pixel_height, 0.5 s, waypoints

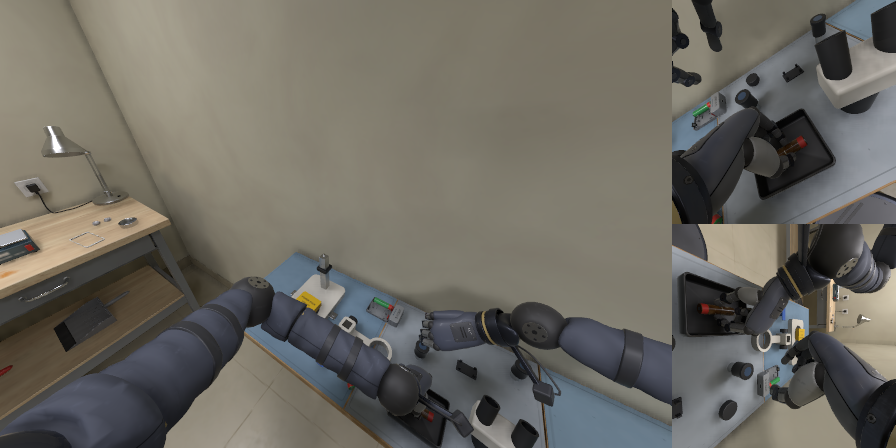R 238 526 307, 0 82 57, -99 9 -13, 23, tips 15 20 124, 15 73 125, 7 43 74, -10 40 66, -21 39 60. L 196 656 206, 9 97 -21, -58 -12 -81, 5, tips 17 -32 124, 16 -60 125, 7 -45 62, -10 -43 56, -22 -42 50. Camera 676, 0 55 84, 100 0 0

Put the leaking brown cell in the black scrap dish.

R433334150500500500501t500499501i500500500m500500500r500500500l501500499 L418405025500500500504t500503500i500497500m500500500r500500500l500500500
